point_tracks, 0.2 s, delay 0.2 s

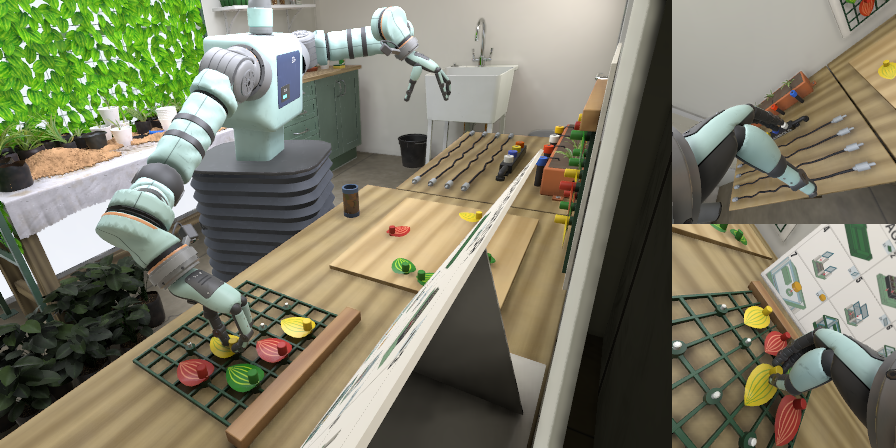R -143 161 556, 9 90 42, 92 9 -39, 8, tips 12 28 104, 21 49 105, 5 49 105. L 236 -331 1046, 7 89 45, -97 -4 24, 81, tips 13 10 103, 18 -89 104, 3 -90 105. Camera 412, -7 -89 -45
0: (212.6, 264.9, 0.506)
1: (223.3, 337.4, 0.562)
2: (240.0, 341.5, 0.551)
3: (0.012, 0.028, 0.104)
4: (0.021, 0.049, 0.105)
5: (0.005, 0.049, 0.105)
10: (426.9, 45.9, 0.992)
11: (405.9, 96.7, 1.057)
12: (445.5, 95.4, 1.034)
13: (0.013, 0.010, 0.103)
14: (0.018, -0.089, 0.104)
15: (0.003, -0.090, 0.105)

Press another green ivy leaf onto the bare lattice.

0: (216.7, 235.2, 0.496)
1: (222.9, 310.1, 0.557)
2: (249.1, 317.4, 0.536)
3: (0.012, 0.020, 0.104)
4: (0.021, 0.059, 0.105)
5: (0.005, 0.058, 0.105)
10: (426.7, 45.7, 0.992)
11: (405.8, 96.6, 1.058)
12: (445.3, 95.2, 1.034)
